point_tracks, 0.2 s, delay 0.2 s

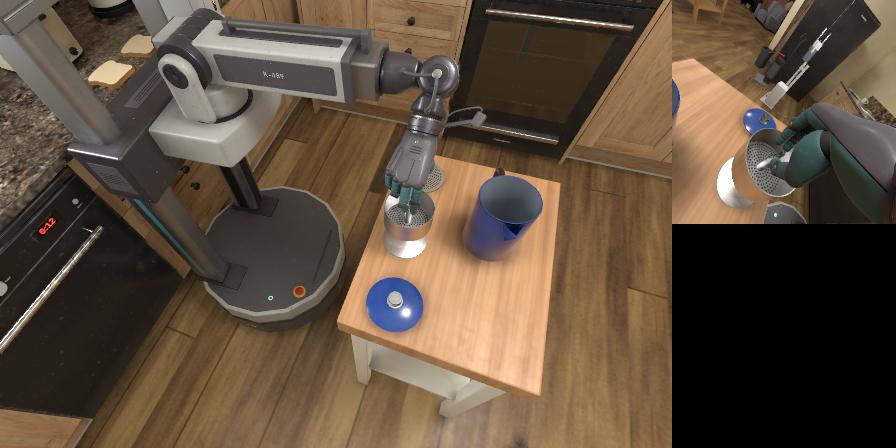R 153 -45 727, 3 63 78, -43 71 -56, 20, tips 15 30 122, 24 65 123, 6 65 123, -8 31 78, -18 33 71. Camera 1550, -8 -53 -84
0: (420.4, 153.9, 0.633)
1: (414.4, 193.8, 0.738)
2: (408.2, 207.3, 0.715)
3: (0.015, 0.030, 0.122)
4: (0.024, 0.065, 0.123)
5: (0.006, 0.065, 0.123)
6: (-0.008, 0.031, 0.078)
7: (-0.018, 0.033, 0.071)

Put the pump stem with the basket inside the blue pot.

0: (420.3, 154.9, 0.635)
1: (413.8, 195.6, 0.737)
2: (408.6, 206.8, 0.719)
3: (0.015, 0.035, 0.122)
4: (0.024, 0.062, 0.123)
5: (0.006, 0.060, 0.123)
